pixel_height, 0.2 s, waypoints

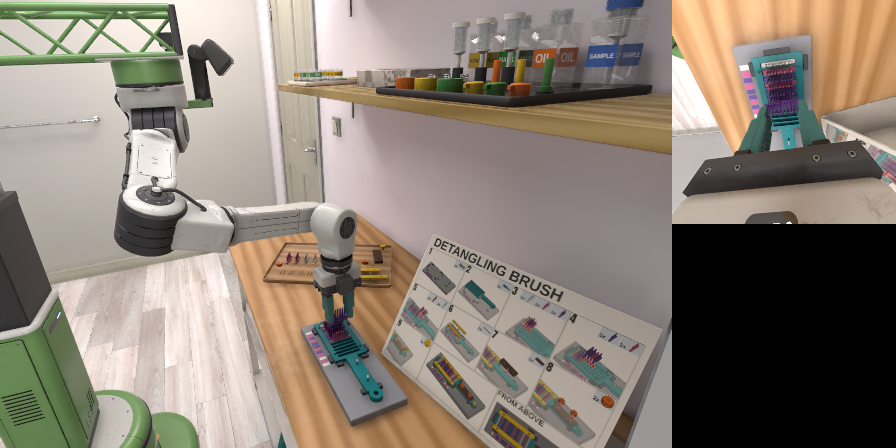R -14 526 728, 0 100 0, 90 0 44, 38. Base. Camera 620, -1 38 92, 100 4 0

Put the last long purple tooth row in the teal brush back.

R341322083500505500495 B500500500
